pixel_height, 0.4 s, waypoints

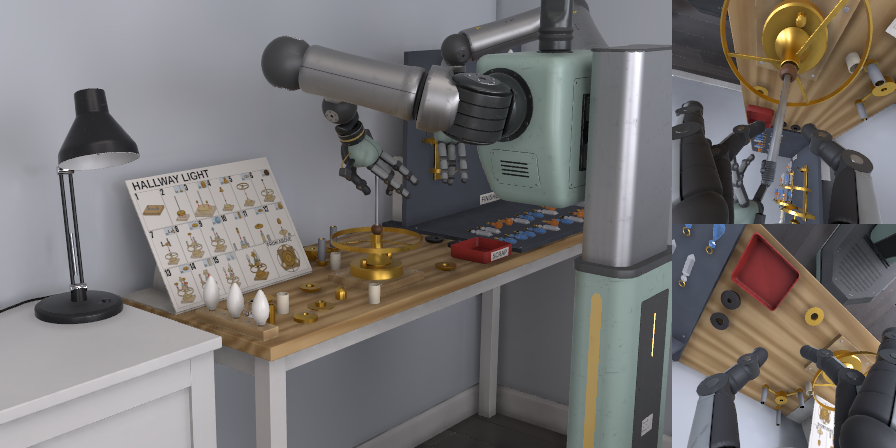R 275 416 2320, 0 100 1, 3 1 -100, 37, tips 0 -28 145, 23 103 129, 0 27 146, -23 102 129. L 92 416 2160, 37 85 38, -82 10 56, 42, tips 0 30 145, 23 -92 138, 0 -29 147, -23 -92 138. Base. Camera 630, 0 23 97, 100 0 0

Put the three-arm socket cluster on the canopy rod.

R448175214500501501499t500500500i500500500m500499500r500500500 L369160268500473504517t500509500i500492494m500492500r500490492 B500500500
